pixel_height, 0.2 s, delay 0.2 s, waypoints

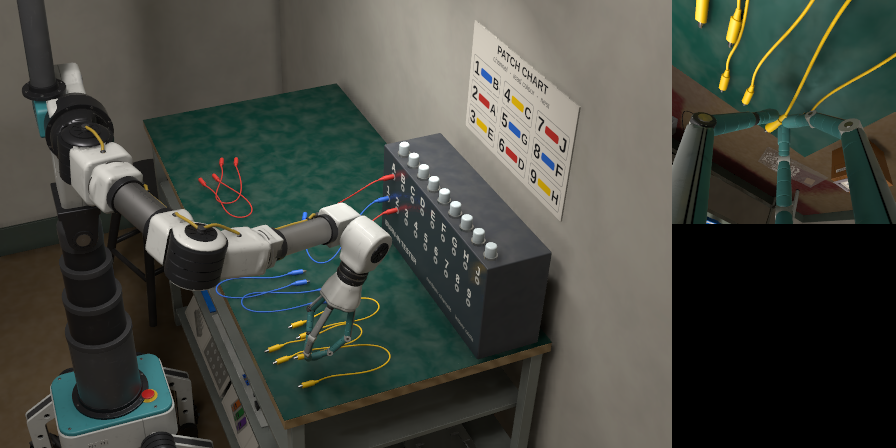R -53 1436 1500, -39 91 -13, 48 8 -87, 5, tips 0 -13 198, 1 4 196, -7 4 198. Base. Camera 1489, 0 59 81, 100 0 0

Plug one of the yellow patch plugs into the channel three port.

R330329115501461501497t500512496i490491495m515491493 B500500500
